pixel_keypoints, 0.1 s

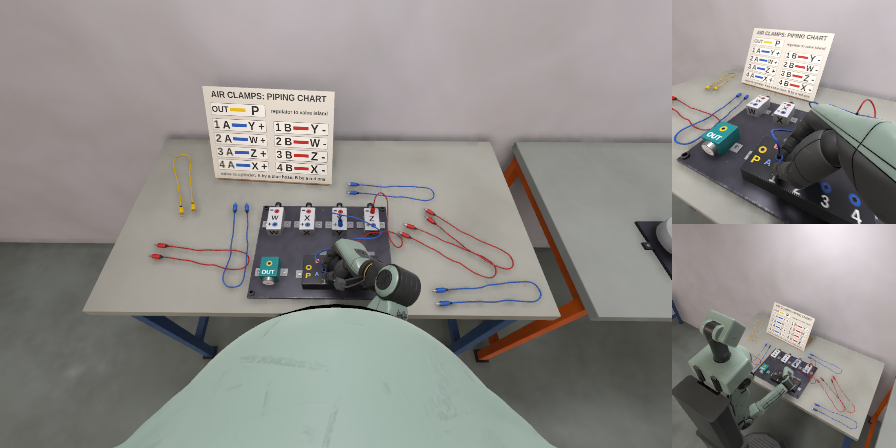R -24 124 806, -51 49 71, -8 -85 53, 0, tips 20 43 148, 21 69 150, 8 54 75, -13 52 68. Base. Head 0 56. Camera 811, 0 -56 -83

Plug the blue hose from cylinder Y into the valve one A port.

R515540503490573502490563502t500515495i503484494m500500500r500500500 B500500500
